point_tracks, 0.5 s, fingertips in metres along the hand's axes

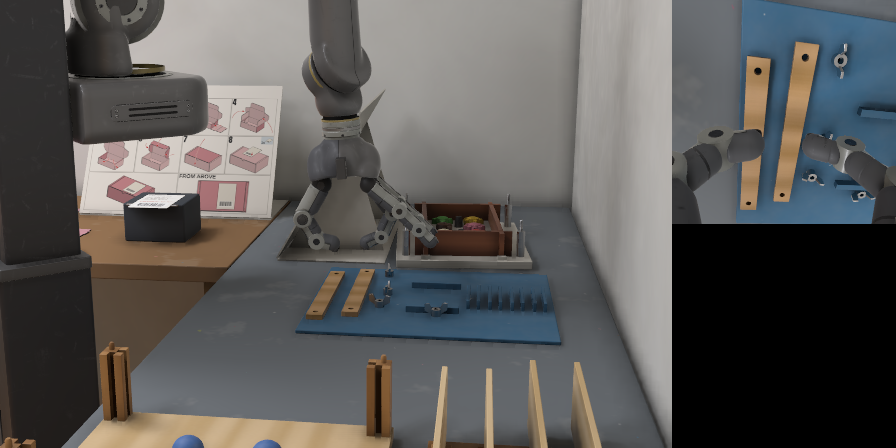R 23 36 1508, 8 97 23, 99 -6 -9, 30, tips 0 -28 158, 30 125 157, 0 25 160, -30 125 157. Base. Camera 453, -1 -97 -23
0: (343.5, 171.0, 1.481)
1: (333.5, 247.2, 1.511)
2: (365.4, 245.4, 1.506)
3 thumb: (0.000, -0.028, 0.158)
4 index: (0.030, 0.125, 0.157)
5 middle: (0.000, 0.025, 0.160)
6 ring: (-0.030, 0.125, 0.157)
base: (0.000, 0.000, 0.000)

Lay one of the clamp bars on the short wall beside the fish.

0: (323.8, 191.8, 1.481)
1: (314.2, 267.4, 1.511)
2: (345.3, 266.5, 1.503)
3 thumb: (0.000, -0.027, 0.158)
5 middle: (0.000, 0.026, 0.160)
